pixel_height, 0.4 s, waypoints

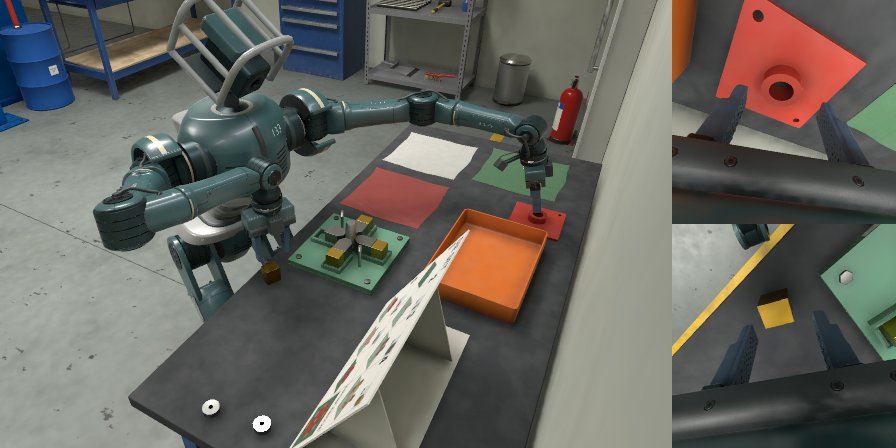R -152 735 913, 1 100 0, 85 -1 52, 56. L 538 750 1147, 25 97 -5, 23 -1 97, 70. Base. Camera 819, 0 58 81, 100 1 0

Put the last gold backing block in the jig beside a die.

R270269031500496501500 L535199068 B500500500
